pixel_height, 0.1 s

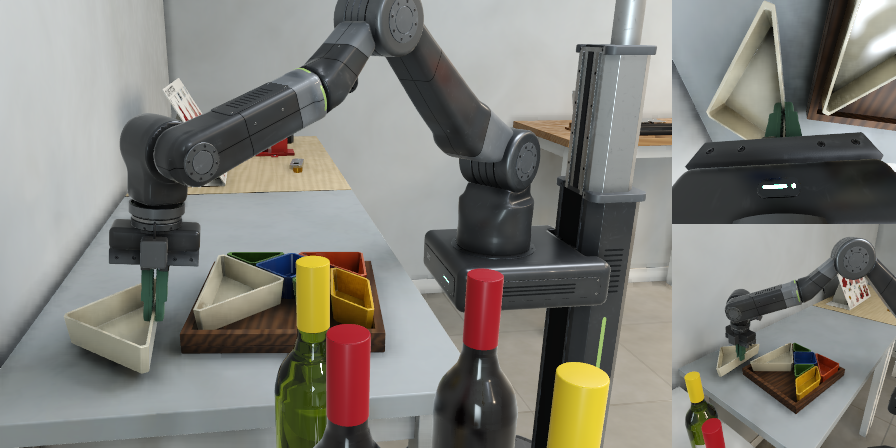R -244 362 773, -10 99 -2, 98 10 19, 4. Base. Camera 416, 0 30 96, 100 0 0

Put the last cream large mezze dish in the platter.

R159281095500514501496 B500500500
